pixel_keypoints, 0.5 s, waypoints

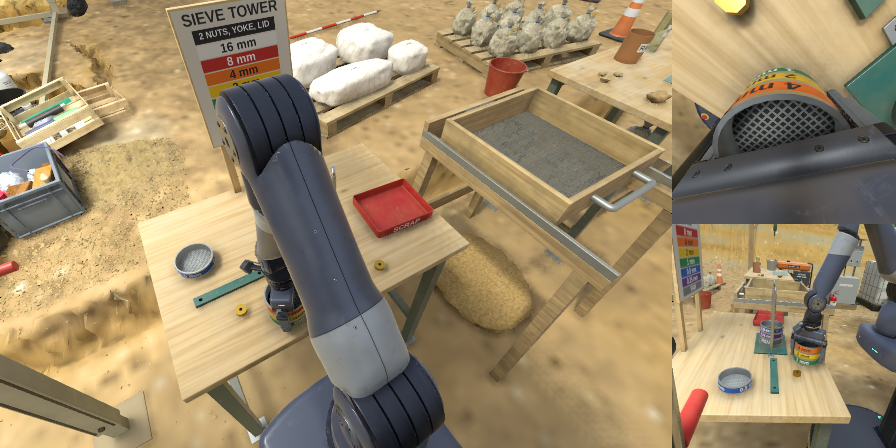R -118 202 829, 0 66 75, -1 -75 66, 110. Base. Camera 779, 0 -65 -76

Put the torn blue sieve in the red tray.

R442551419446634424451560431
